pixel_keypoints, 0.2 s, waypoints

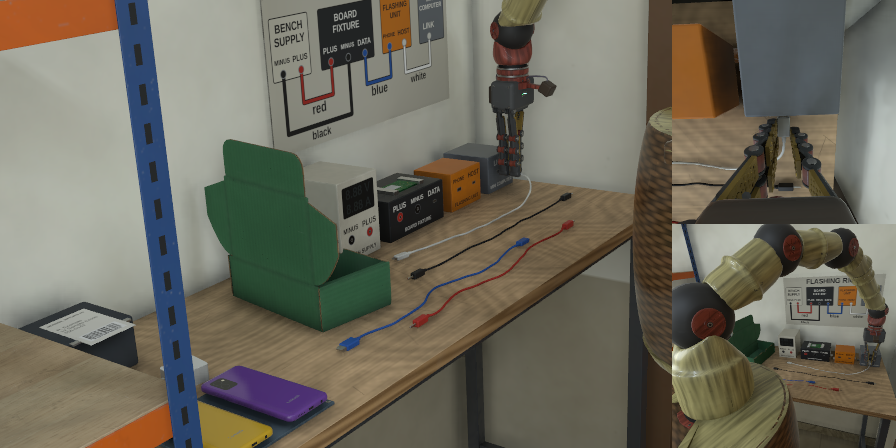R 364 -121 2114, 6 95 30, 62 -27 73, 16. Camera 617, -7 -95 -31

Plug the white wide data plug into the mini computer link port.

R672324502670412504675409499
